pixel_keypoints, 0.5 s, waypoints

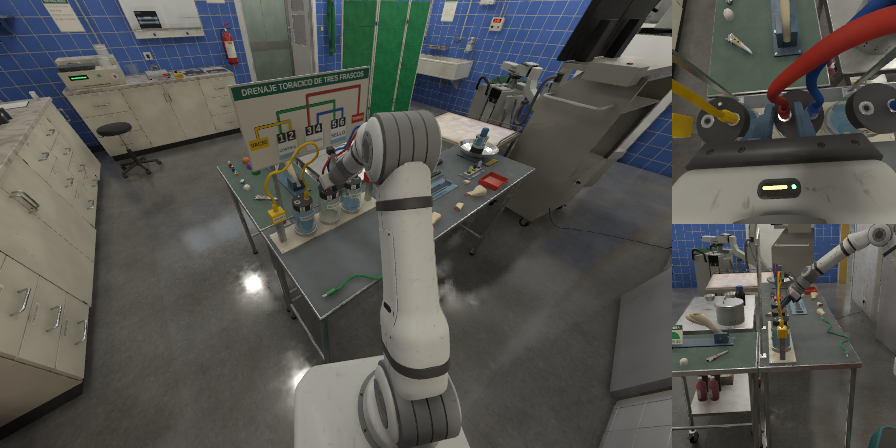R -46 -149 895, -40 14 91, 81 -40 42, 28. Base. Camera 701, 0 -72 -69

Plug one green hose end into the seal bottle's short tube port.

R516437461499461466507451467
